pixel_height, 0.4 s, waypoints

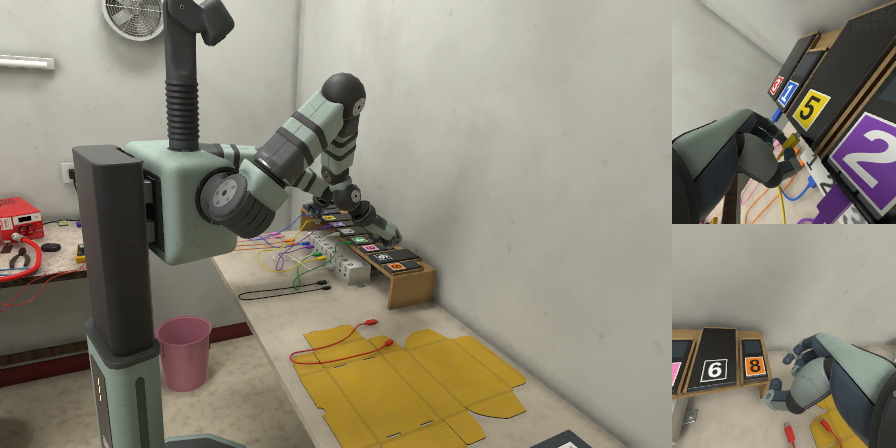R 165 446 1121, 11 87 48, 97 1 -23, 14, tips 14 21 91, 14 59 92, 6 36 62, -8 33 55. L -38 541 1531, -12 99 10, 36 14 -92, 1, tips 15 -29 90, 15 -48 92, 5 -38 53, -9 -36 47. Base. Camera 647, 3 33 94, 100 -8 0

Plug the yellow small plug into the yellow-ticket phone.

R383243201500501500499t500500500i500500500m500500499r500500500 L314221107500500500499t501487494i503513490m500501501r500501500 B500500500
